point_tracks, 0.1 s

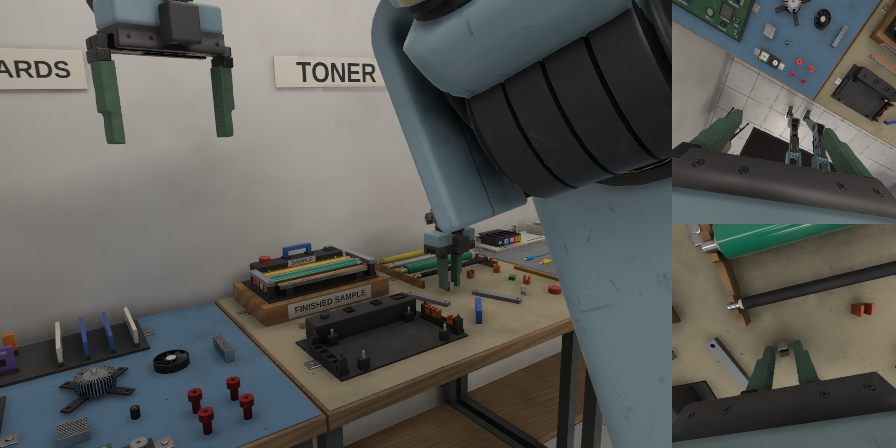R 257 131 1079, 5 98 21, 85 -15 50, 26. L -166 -98 491, 5 98 21, 69 -18 70, 110. Base. Camera 384, -5 -98 -21
0: (448.6, 229.1, 1.054)
1: (440.9, 283.0, 1.068)
2: (456.0, 278.7, 1.091)
10: (158.7, 2.1, 0.466)
11: (226.8, 125.0, 0.536)
12: (108.8, 130.4, 0.445)
base: (0.000, 0.000, 0.000)

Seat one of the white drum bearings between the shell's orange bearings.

0: (448.2, 229.1, 1.054)
1: (444.8, 281.8, 1.074)
2: (451.4, 279.9, 1.084)
10: (158.7, 2.4, 0.466)
11: (226.7, 125.3, 0.536)
12: (108.8, 130.8, 0.445)
